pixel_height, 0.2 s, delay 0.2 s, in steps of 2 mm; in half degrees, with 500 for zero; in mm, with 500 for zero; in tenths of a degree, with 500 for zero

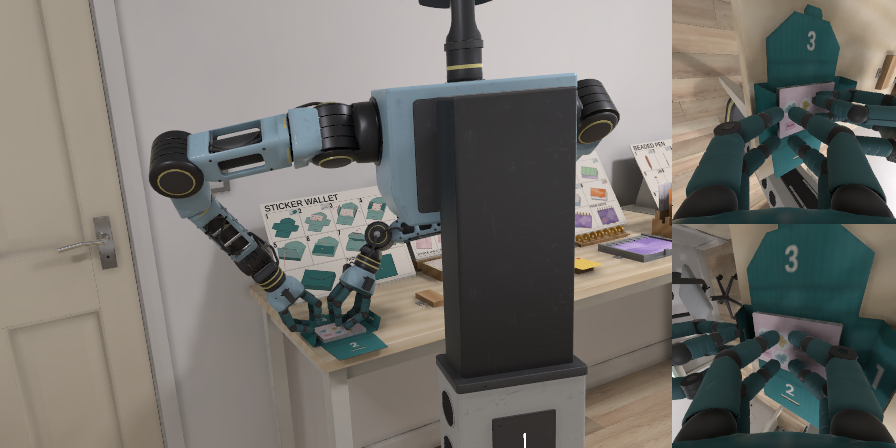R -31 520 1247, -50 84 -22, 77 54 34, 8, tips 19 -12 131, 19 12 131, -19 12 131, -19 -12 131. L -100 506 1214, 50 84 23, 76 -54 35, 3, tips 19 12 131, 19 -8 130, -19 -11 131, -19 12 131. Base. Camera 1350, -2 22 97, 100 8 0

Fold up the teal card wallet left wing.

R340319414500500500508t500500500i500507503m500506503r500500500 L308322422500500500510t500500500i500491502m500500500r500500500 B500500500
